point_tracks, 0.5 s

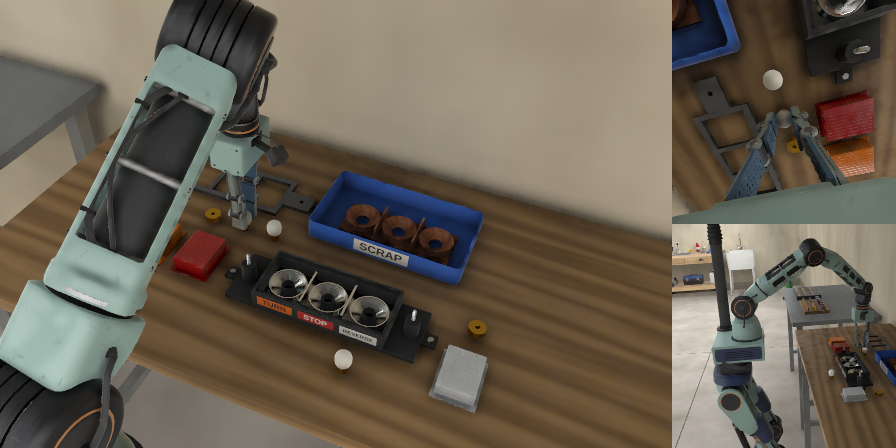R -161 -21 1123, -5 73 69, -39 62 -68, 23. Base. Camera 1660, 4 -73 -68
0: (240.3, 156.8, 1.040)
1: (249.5, 203.7, 1.138)
2: (237.5, 218.6, 1.108)
base: (0.000, 0.000, 0.000)

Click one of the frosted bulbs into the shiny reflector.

0: (243.5, 121.5, 0.969)
1: (249.7, 178.6, 1.058)
2: (243.9, 185.6, 1.045)
